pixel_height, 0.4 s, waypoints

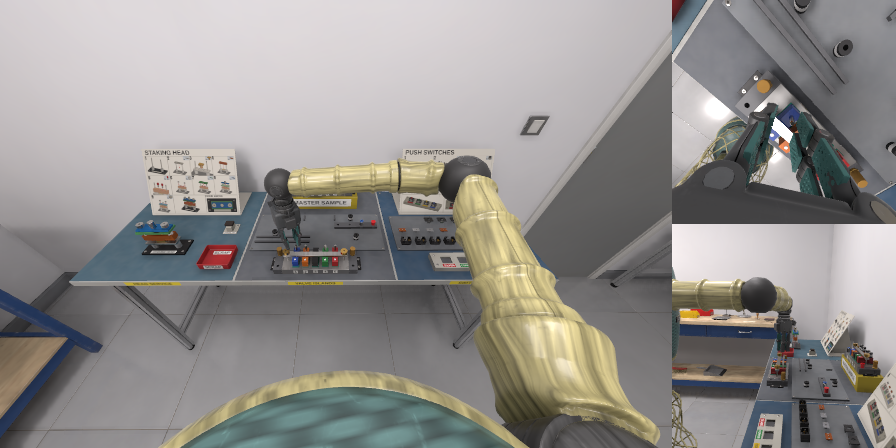R -159 572 552, 0 100 1, 87 -1 49, 28. Head -10 42. Camera 682, 0 67 74, 100 0 0

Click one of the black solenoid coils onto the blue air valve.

R323216111500529501505
